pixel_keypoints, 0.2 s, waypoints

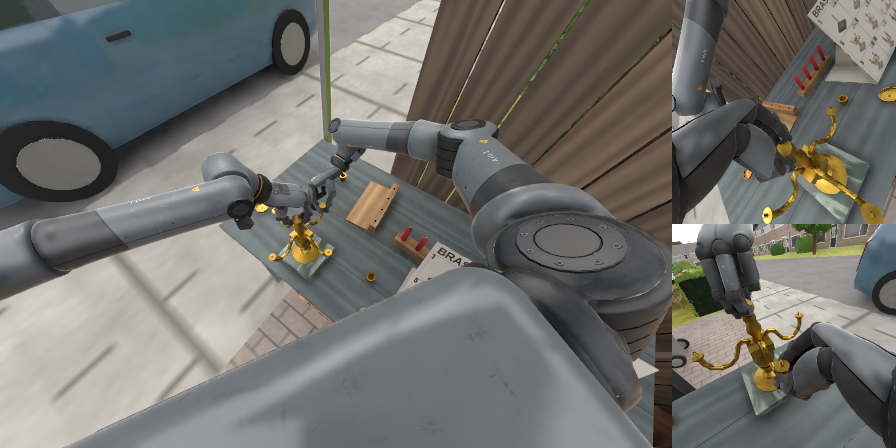R -41 -49 714, 5 97 25, -100 6 -5, 3, tips 17 37 123, 24 55 124, 6 59 123, -14 43 56. L -105 -12 602, 0 51 86, -92 34 -20, 21, tips 16 -28 123, 25 -66 125, 6 -66 124, -13 -40 60. Base. Head -23 59. Camera 750, 0 -51 -86

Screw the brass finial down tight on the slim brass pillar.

R484418501489475501485476501t500511496i500496499m500493497r500500500 L452449501455494504464490497t504470488i498519493m500516493r500500498 B500500500
